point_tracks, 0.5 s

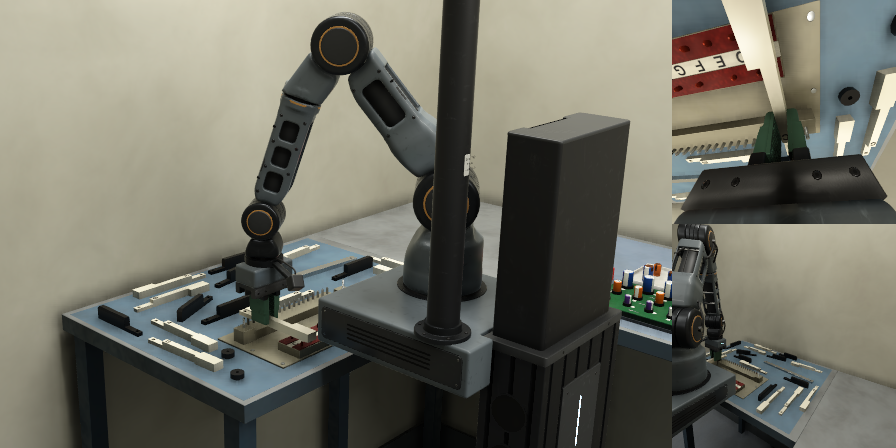R -132 167 1711, -2 95 30, -67 21 -71, 12. Base. Camera 735, 2 -95 -30
0: (263.2, 251.9, 1.675)
1: (269.9, 311.0, 1.722)
2: (257.4, 315.8, 1.699)
base: (0.000, 0.000, 0.000)

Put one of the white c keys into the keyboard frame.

0: (265.7, 252.4, 1.669)
1: (270.1, 312.0, 1.713)
2: (262.2, 315.2, 1.699)
